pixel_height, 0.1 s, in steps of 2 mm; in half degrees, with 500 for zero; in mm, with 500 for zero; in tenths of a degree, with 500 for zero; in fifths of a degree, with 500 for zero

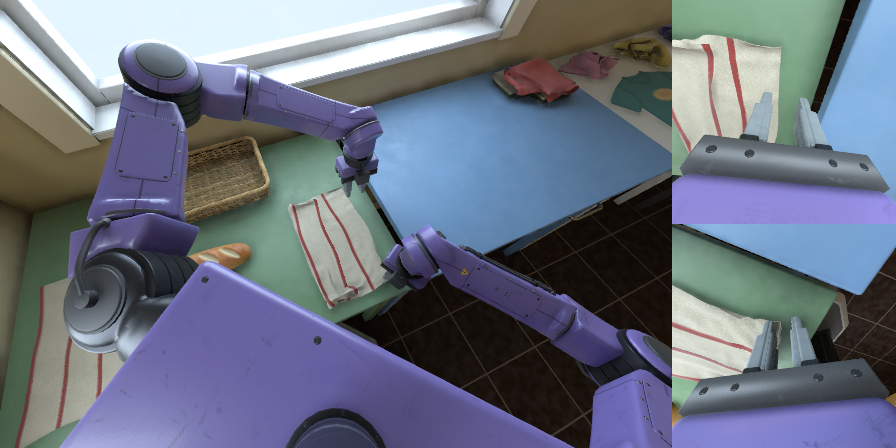R 145 618 177, -8 100 6, 79 10 -60, 21. L 51 573 417, 0 100 0, 93 0 36, 32. Base. Head 26 62. Camera 1425, 0 88 47, 100 0 0

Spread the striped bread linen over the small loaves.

R397279404495500494500 L353188426
